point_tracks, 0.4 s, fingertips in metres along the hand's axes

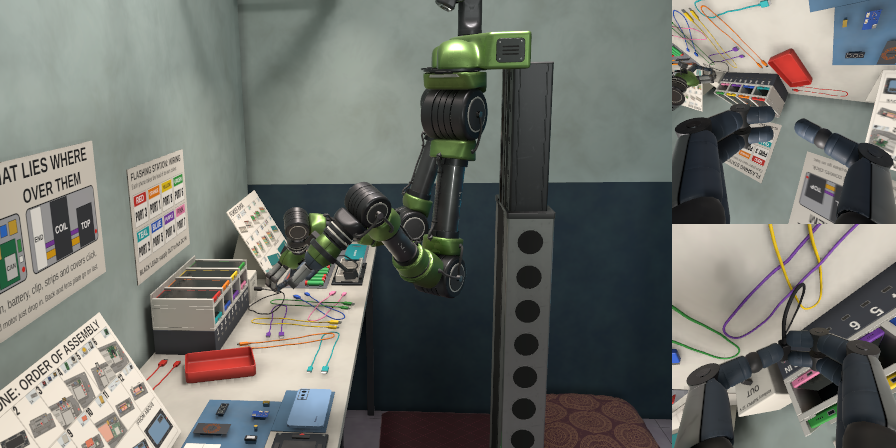R -183 203 2064, -47 87 16, -52 -13 -84, 3, tips 0 -9 127, 12 11 131, -12 10 131. L -81 119 1460, -49 56 67, -49 46 -74, 20, tips 0 19 129, 12 -17 130, -12 -17 130. Base. Camera 735, -3 -97 -23
0: (293.1, 255.7, 2.045)
1: (276.9, 289.8, 2.074)
2: (272.5, 289.4, 2.055)
3 thumb: (0.000, -0.009, 0.127)
4 index: (0.012, 0.011, 0.131)
5 middle: (-0.012, 0.010, 0.131)
10: (324.4, 248.4, 1.380)
11: (292.5, 282.9, 1.446)
12: (302.2, 273.4, 1.475)
13 thumb: (0.000, 0.019, 0.129)
14 index: (0.012, -0.017, 0.130)
15 middle: (-0.012, -0.017, 0.130)
base: (0.000, 0.000, 0.000)

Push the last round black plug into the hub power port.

0: (282.8, 262.3, 2.078)
1: (273.1, 297.5, 2.110)
2: (271.9, 299.3, 2.090)
3 thumb: (0.000, 0.003, 0.118)
4 index: (0.012, -0.002, 0.123)
5 middle: (-0.012, -0.002, 0.123)
10: (324.5, 248.4, 1.380)
11: (292.5, 283.0, 1.445)
12: (302.4, 273.3, 1.475)
